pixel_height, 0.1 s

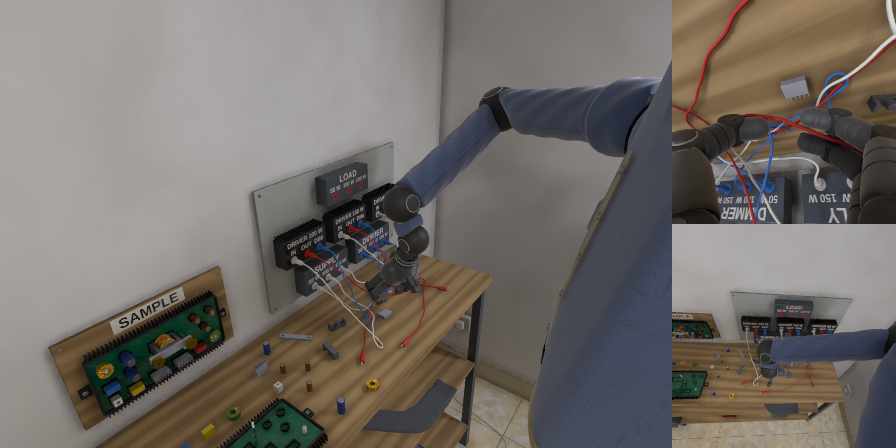R 120 673 998, -17 88 44, -92 1 -38, 30, tips 0 -27 159, 15 25 160, -15 26 160. Base. Camera 750, -2 40 92, 100 6 0

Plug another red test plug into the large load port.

R389287097508494504500t500499500i500500500m500501500 B500500500
